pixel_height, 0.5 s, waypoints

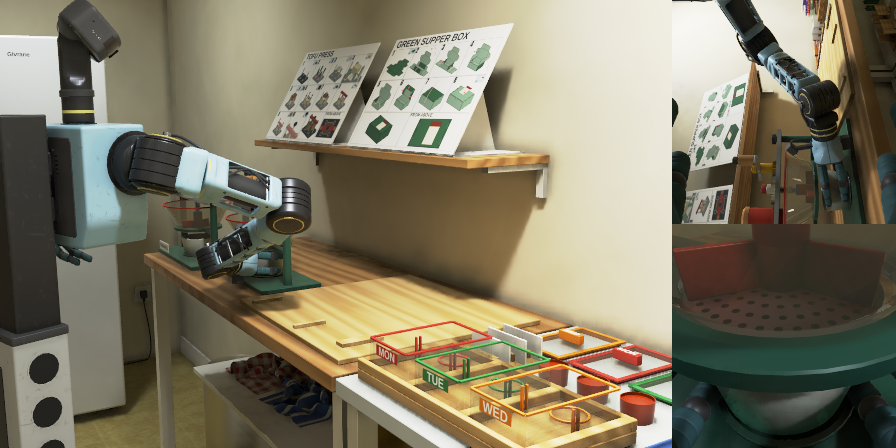R -196 397 1842, 41 20 89, 91 0 -42, 89, tips 19 -52 132, 19 52 132, -19 45 131, -19 -45 131. L -612 293 1710, 87 -3 -49, 4 100 0, 112, tips 19 66 131, 19 -66 131, -19 -66 131, -19 66 131. Base. Camera 448, 0 16 99, 100 1 0

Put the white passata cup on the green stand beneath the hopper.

R260262047500500500511t500494500i500506500m500506500r500494500 L077232155500500500500 B500500500
